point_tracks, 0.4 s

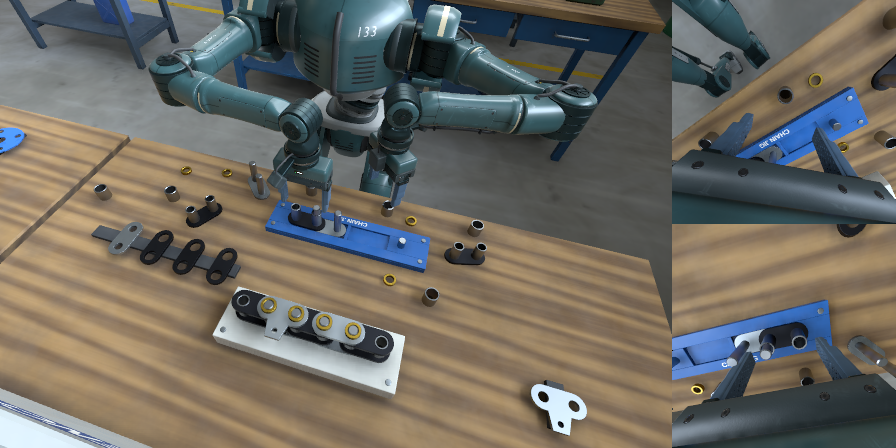R -69 -52 775, -4 62 78, -95 -25 15, 85. L 110 -84 789, -3 61 79, 45 71 -53, 83. Base. Camera 673, 4 -62 -78
0: (301.8, 158.4, 0.681)
1: (326.1, 205.6, 0.767)
2: (281.8, 194.1, 0.783)
10: (392.4, 144.2, 0.695)
11: (396.2, 201.6, 0.762)
12: (372.3, 171.6, 0.817)
base: (0.000, 0.000, 0.000)

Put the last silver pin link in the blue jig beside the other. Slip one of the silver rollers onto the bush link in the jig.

0: (256.6, 137.6, 0.659)
1: (285.3, 187.7, 0.746)
2: (244.1, 177.9, 0.760)
10: (358.8, 134.3, 0.700)
11: (365.5, 192.1, 0.768)
12: (343.8, 162.9, 0.823)
